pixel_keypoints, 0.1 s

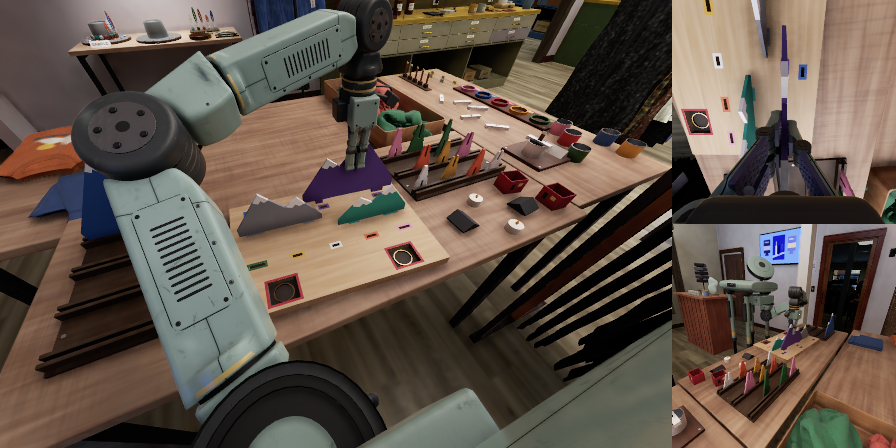R 41 -147 561, -1 69 73, -32 -69 65, 5. Base. Camera 1309, 0 -68 -73

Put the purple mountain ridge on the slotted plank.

R524330522521411524519406515 B500500500
